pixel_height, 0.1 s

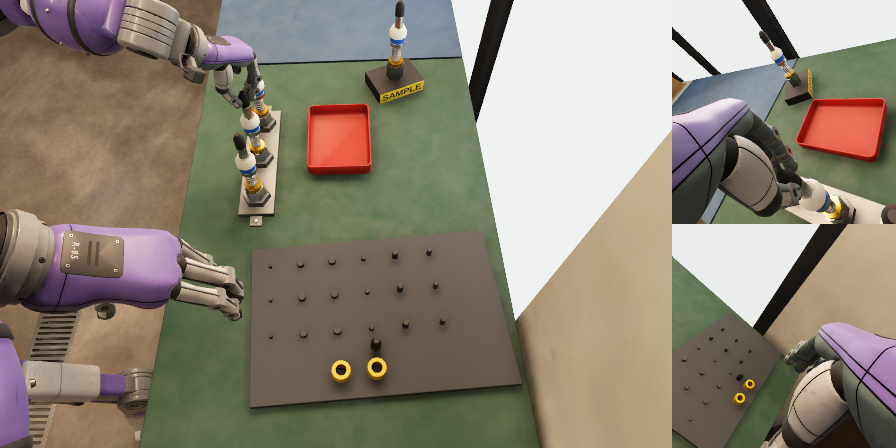R -175 424 175, 0 100 0, 98 0 18, 96, tips 15 -12 123, 21 106 124, 4 106 125, -13 107 122. L -188 615 630, 0 100 0, -68 0 -73, 10, tips 17 -33 124, 23 -59 125, 6 -58 125, -10 -42 57. Base. Camera 806, -3 86 51, 100 4 0

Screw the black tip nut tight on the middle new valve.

R167296381 L241095191500549500490t498490497i499505498m500504498r500499499
